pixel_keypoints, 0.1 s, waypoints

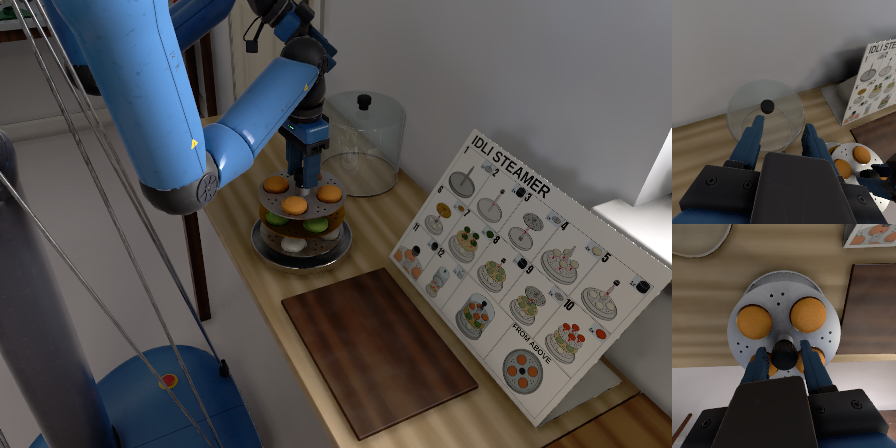R -63 -94 1035, -5 78 63, 59 53 -61, 43. L -16 -342 1130, 73 55 41, -3 62 -78, 52. Base. Camera 744, 5 -78 -63

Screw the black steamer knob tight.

R467340501452417492480432510 L447190500 B500500500
